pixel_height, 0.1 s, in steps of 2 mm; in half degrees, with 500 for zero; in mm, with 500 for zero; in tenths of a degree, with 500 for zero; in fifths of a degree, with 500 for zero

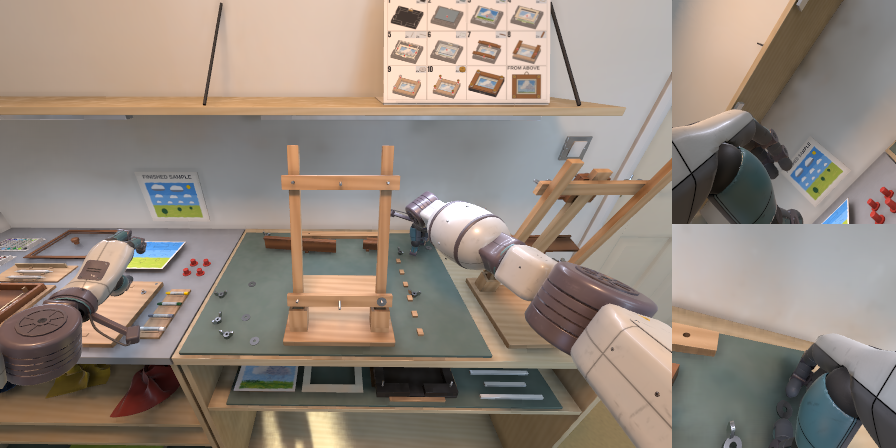R 301 583 820, 0 100 0, 51 0 86, 18, tips 25 32 133, 26 85 135, 9 54 93. L -474 391 490, -37 59 72, -8 75 -65, 50, tips 21 -23 153, 34 -93 155, 9 -93 154. Base. Head 0 30. Camera 1442, 0 50 87, 100 0 0

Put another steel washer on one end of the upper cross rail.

R416249428500500500494t500504500i500495500m500500500 L129263526500500500501t500500500m500499500
